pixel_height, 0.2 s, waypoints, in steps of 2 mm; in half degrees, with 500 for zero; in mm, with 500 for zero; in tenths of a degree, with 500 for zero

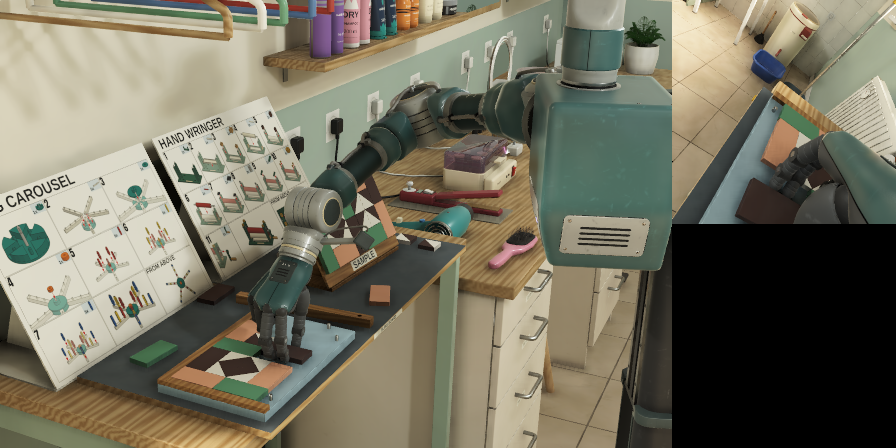R -71 688 1327, -1 100 -2, -49 -2 -87, 34, tips 14 15 125, 25 63 126, 7 65 126, -10 43 56, -22 42 51. Base. Camera 1609, 0 34 94, 100 -1 0

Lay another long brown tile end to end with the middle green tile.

R286347460500500500503t500498500i500501500m500501500r500499500l500500500 B500500500
